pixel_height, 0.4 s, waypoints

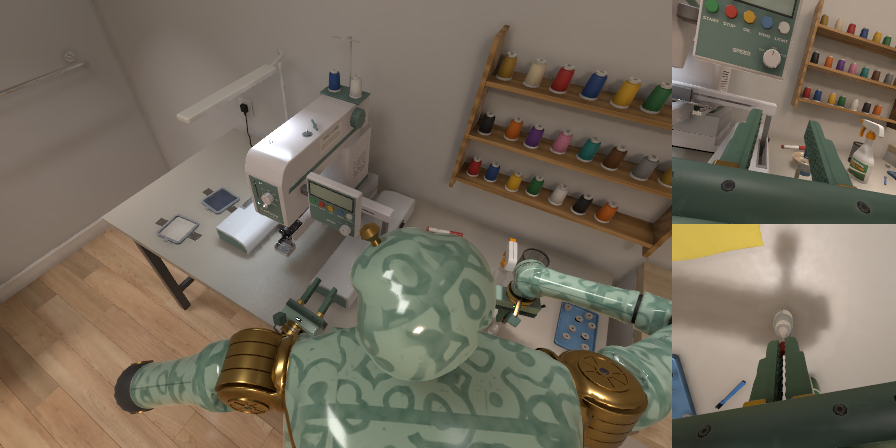R 467 913 462, 0 100 1, -96 0 30, 5. L -37 782 485, 55 -27 79, 82 -2 -58, 43. Base. Camera 1014, -1 74 67, 100 1 0

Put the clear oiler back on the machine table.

R501317102500500501515 L324286232 B500500500
